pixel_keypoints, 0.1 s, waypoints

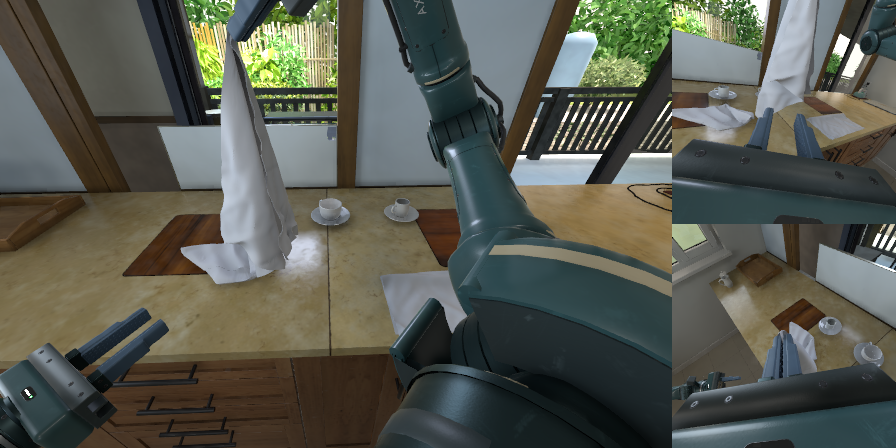R -124 -255 334, -72 26 64, 45 -53 72, 2. L -254 136 346, 47 -49 73, 88 26 -40, 30. Head -47 34. Camera 528, 0 -83 -55

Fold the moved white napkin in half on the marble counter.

R467113540400211514407209503 L206782529332661519311638520
